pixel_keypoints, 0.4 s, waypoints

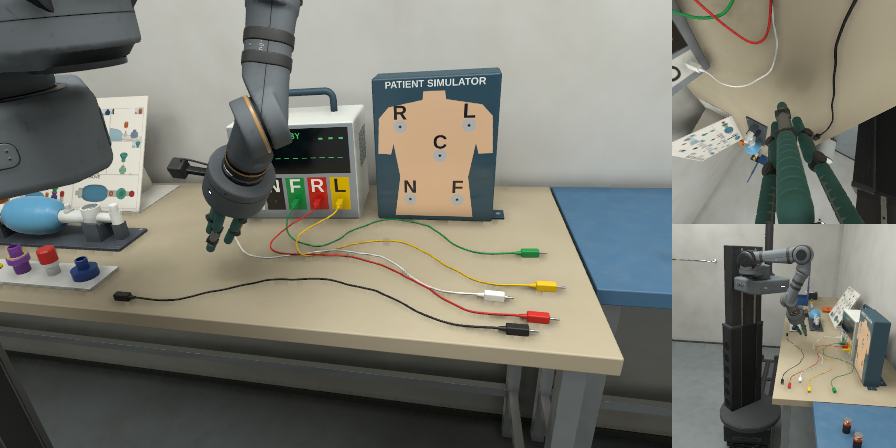R -212 23 821, -39 52 76, 59 77 -23, 26. Base. Camera 432, -8 -90 -43

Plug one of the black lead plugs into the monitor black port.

R340504464298552421318580439 B500500500
